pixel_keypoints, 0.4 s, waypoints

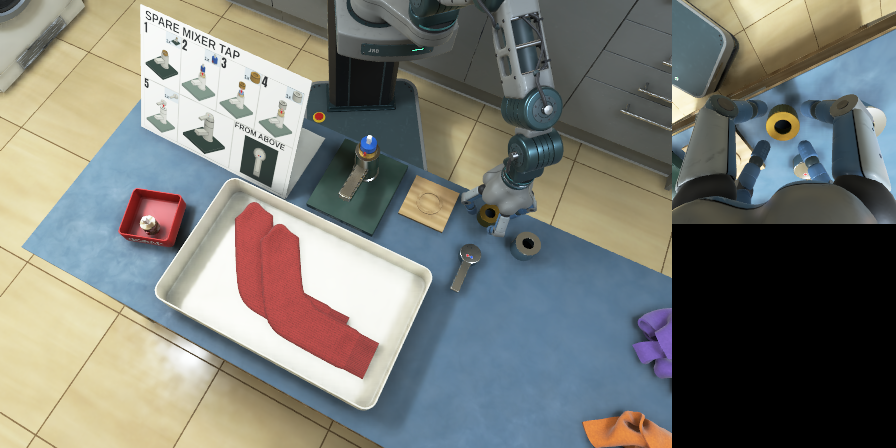R 351 -29 1113, 1 39 92, -13 91 -39, 66, tips 0 -43 158, 42 0 157, 0 42 157, -42 0 158. Base. Camera 1057, 0 -39 -92

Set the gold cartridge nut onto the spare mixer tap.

R668450519652458518651513516t500499500i500500500m500500500r499500500 B500500500
